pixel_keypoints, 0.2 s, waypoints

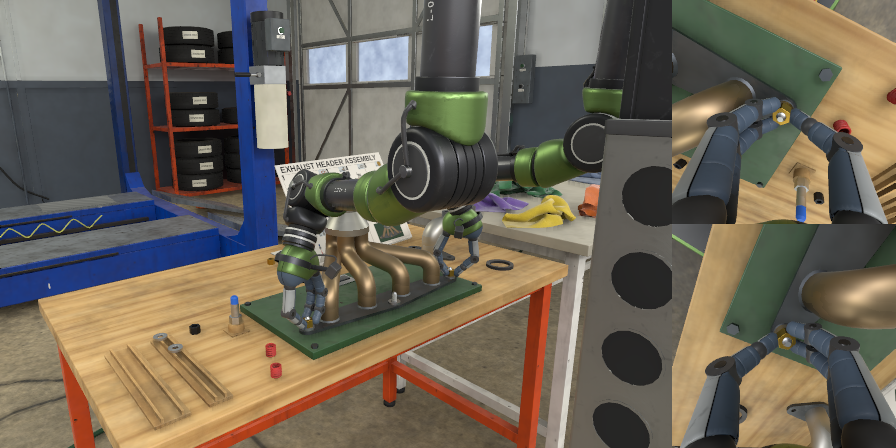R 275 108 1185, -15 94 30, -96 -21 19, 8, tips 0 -13 144, 12 11 146, -12 13 146. L -56 178 934, 11 92 37, -55 37 -75, 9, tips 0 13 144, 12 -12 146, -12 -12 146. Base. Camera 453, -1 -97 -25

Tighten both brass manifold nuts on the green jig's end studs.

R625497486617568494611563501t500514494i500489496m500489496 L458551514464641511474636494t500486494i500511496m500509496 B500500500
